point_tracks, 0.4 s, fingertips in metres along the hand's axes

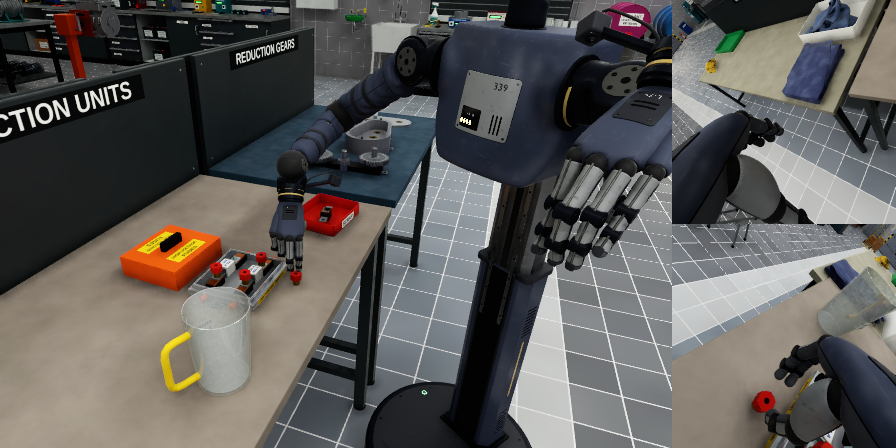R -93 85 1077, -2 88 47, -2 47 -88, 34, tips 14 23 124, 23 72 126, 6 71 126, -10 40 66, -21 40 59. L 239 4 448, -2 88 48, 82 -26 52, 96, tips 15 12 123, 21 -106 124, 4 -106 125, -13 -107 122, -28 -104 102. Base. Camera 659, 2 -88 -48
0: (294.1, 213.9, 1.020)
1: (296.2, 253.3, 1.101)
2: (294.1, 265.9, 1.054)
3 thumb: (0.014, 0.023, 0.124)
4 index: (0.023, 0.072, 0.126)
5 middle: (0.006, 0.071, 0.126)
6 ring: (-0.010, 0.040, 0.066)
7 little: (-0.021, 0.040, 0.059)
10: (619.9, 103.7, 0.390)
11: (611.0, 212.5, 0.477)
12: (546.1, 244.3, 0.418)
13 thumb: (0.015, 0.012, 0.123)
14 index: (0.021, -0.106, 0.124)
15 middle: (0.004, -0.106, 0.125)
16 ring: (-0.013, -0.107, 0.122)
17 little: (-0.028, -0.104, 0.102)
base: (0.000, 0.000, 0.000)

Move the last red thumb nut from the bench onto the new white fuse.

0: (293.9, 220.7, 1.030)
1: (296.1, 259.3, 1.111)
2: (293.9, 272.1, 1.063)
3 thumb: (0.014, 0.022, 0.124)
4 index: (0.023, 0.071, 0.125)
5 middle: (0.006, 0.071, 0.125)
10: (620.6, 103.5, 0.390)
11: (611.5, 212.3, 0.478)
12: (546.7, 244.1, 0.418)
base: (0.000, 0.000, -0.001)
